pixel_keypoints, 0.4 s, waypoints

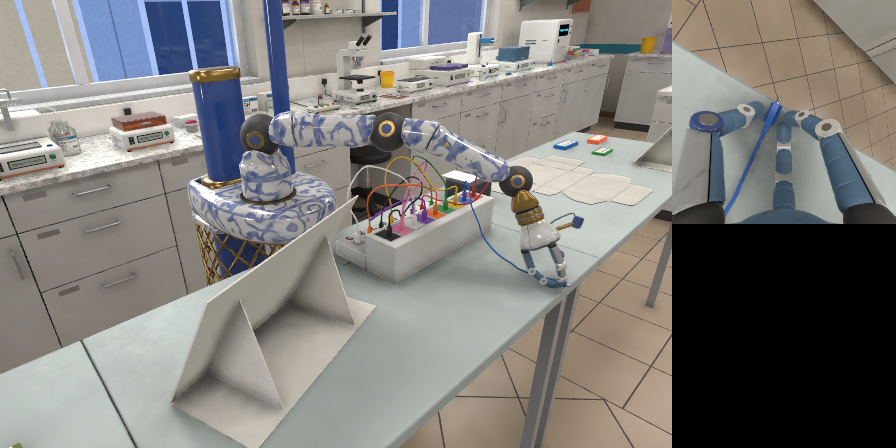R 516 133 1020, 37 93 -2, -72 28 -63, 18, tips 0 -34 146, 7 4 147, -8 4 146. Base. Camera 593, -4 -90 -42

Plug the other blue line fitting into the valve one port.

R698513500720580498715588502t500508502i500501500m501500501
